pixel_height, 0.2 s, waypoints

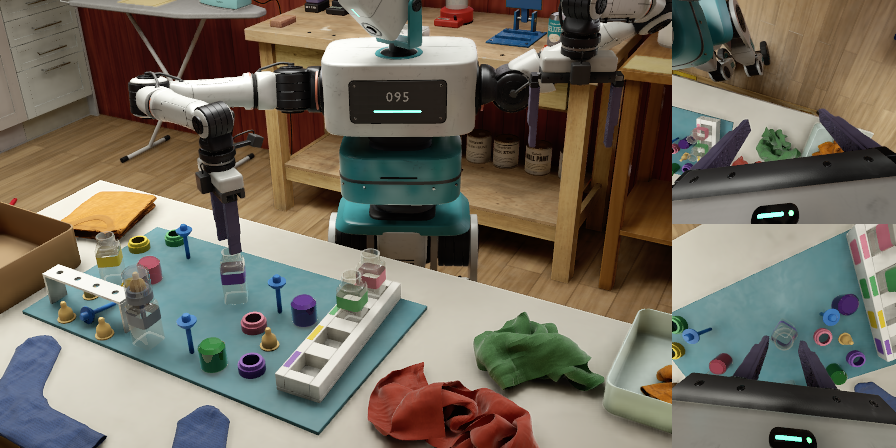R -253 767 1359, 0 100 0, 47 0 -88, 55. L 416 586 1372, 0 100 0, 99 0 -12, 128. Base. Camera 916, -2 48 88, 100 5 0

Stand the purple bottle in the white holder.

R229244138 B500500500
